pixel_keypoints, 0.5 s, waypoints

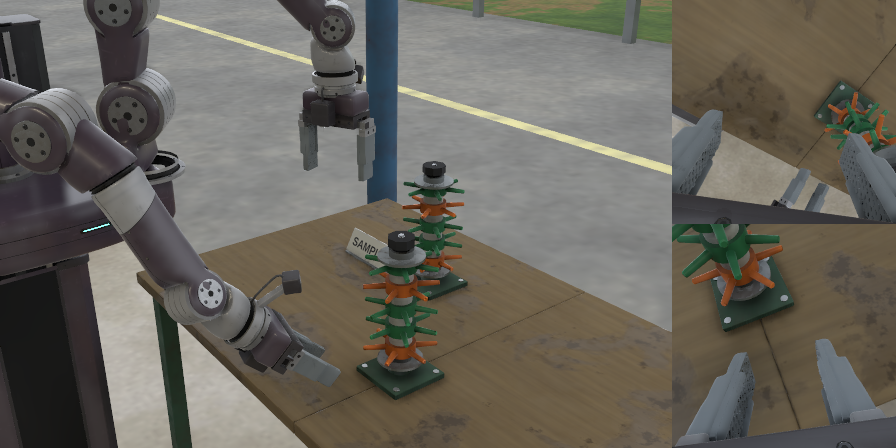R -22 201 1143, 71 48 52, 37 37 -85, 50. L 2 -92 1276, 3 92 39, 84 19 -51, 94. Base. Camera 731, -2 -91 -40

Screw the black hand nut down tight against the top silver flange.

R420656500 L499306506532423507473407506 B500500500
